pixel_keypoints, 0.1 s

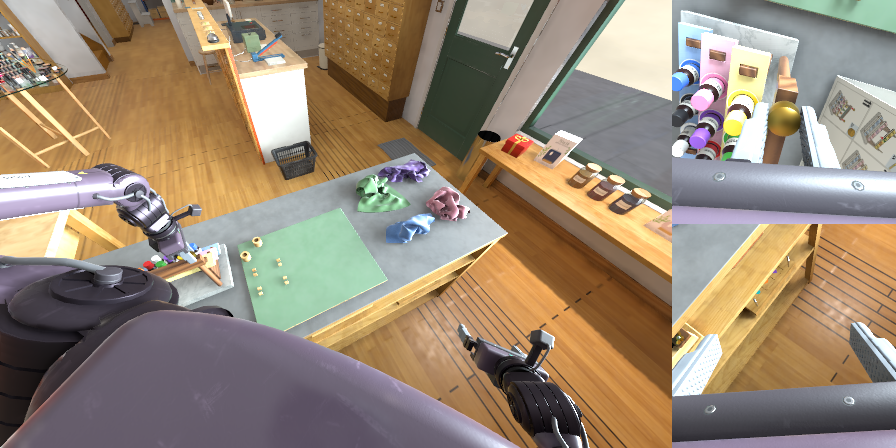R 368 283 543, 26 0 96, 91 32 -25, 110. L -438 93 672, 0 61 79, 55 66 -51, 26. Base. Camera 835, 0 -61 -79

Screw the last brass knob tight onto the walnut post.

R674719500 L329511499353549508354541491 B500500500
